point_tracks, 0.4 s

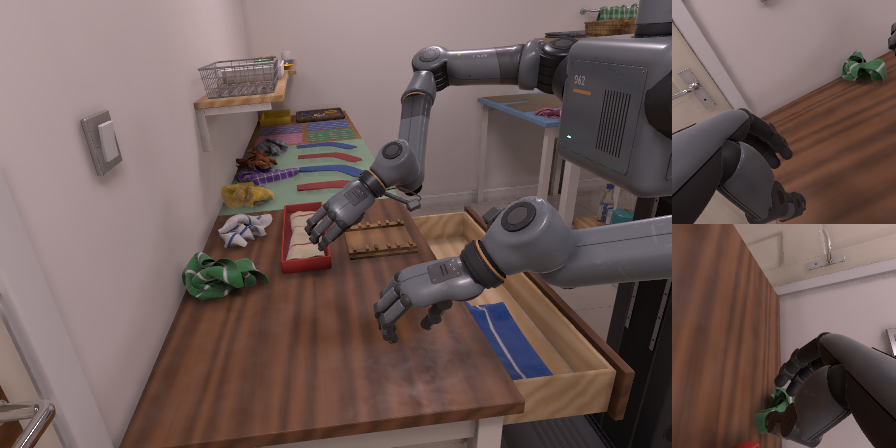R -19 32 928, -51 63 58, -57 26 -78, 28, tips 17 25 123, 26 70 125, 6 69 125, -15 69 121. L 108 143 649, -14 78 60, 99 9 12, 40, tips 17 -18 124, 26 -75 125, 6 -75 124, -15 -75 121. Base. Camera 1325, -8 -91 -41
0: (356.4, 200.7, 0.859)
1: (332.6, 234.9, 0.947)
2: (319.3, 241.4, 0.910)
3: (0.017, 0.025, 0.123)
4: (0.026, 0.070, 0.125)
5: (0.006, 0.069, 0.125)
6: (-0.015, 0.069, 0.121)
10: (430.0, 260.0, 0.577)
11: (427.2, 320.4, 0.653)
12: (388.2, 318.0, 0.646)
13: (0.017, -0.018, 0.124)
14: (0.026, -0.075, 0.125)
15: (0.006, -0.075, 0.124)
16: (-0.015, -0.075, 0.121)
base: (0.000, 0.000, 0.000)

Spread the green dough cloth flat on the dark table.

0: (335.6, 214.8, 0.869)
1: (309.5, 243.3, 0.959)
2: (297.8, 252.5, 0.919)
3: (0.017, 0.024, 0.124)
4: (0.026, 0.069, 0.125)
6: (-0.014, 0.069, 0.121)
10: (429.6, 260.4, 0.577)
11: (427.0, 320.7, 0.653)
12: (387.7, 318.3, 0.646)
14: (0.027, -0.075, 0.125)
16: (-0.016, -0.075, 0.121)
